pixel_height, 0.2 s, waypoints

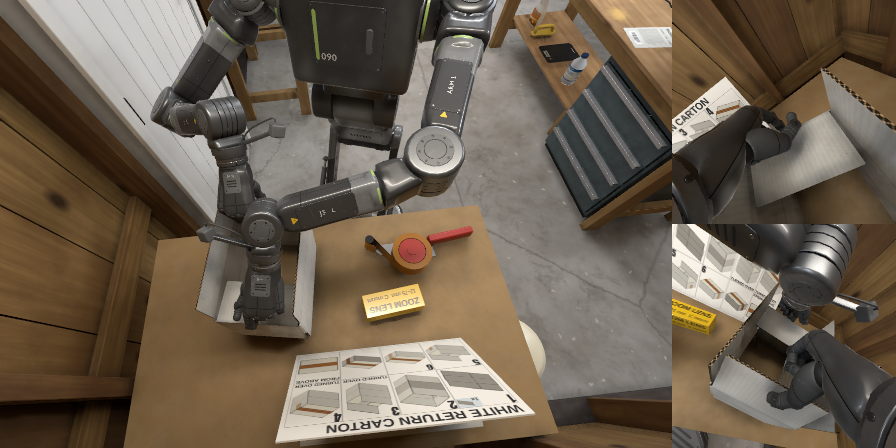R -191 610 329, 13 99 -1, -3 -1 -100, 13, tips 15 8 125, 19 35 72, 5 36 72, -10 33 67, -20 34 62. L -191 673 149, -14 99 0, 3 1 100, 0, tips 53 -74 95, 21 -78 125, 6 -35 72, -9 -33 67, -20 -34 62. Base. Camera 874, -4 89 45, 100 4 0

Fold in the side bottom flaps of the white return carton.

R261227254500500500499t500500500i500500500m500500500r500500499l501500500 L259306199500500500501t499501501i500500500m500499500r500500499l500500500 B500500500
